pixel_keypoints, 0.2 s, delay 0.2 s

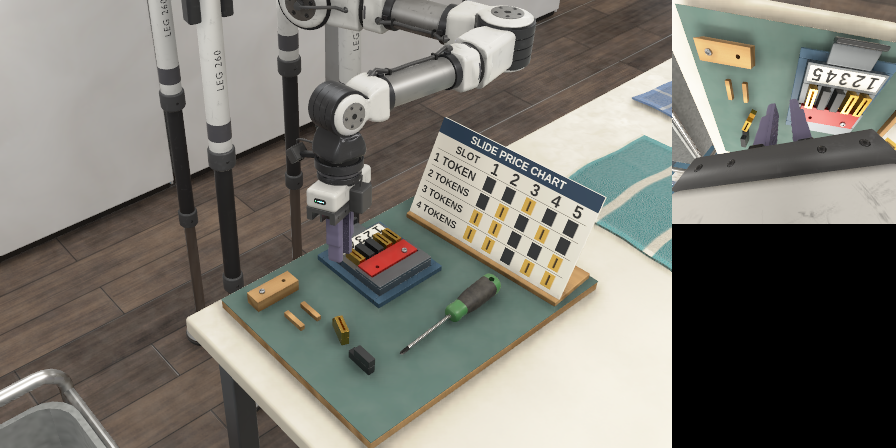R 6 37 1269, 1 87 50, 48 -44 76, 18. Camera 915, 0 -78 -63

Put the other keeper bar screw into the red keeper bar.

R445456476453569484446548485
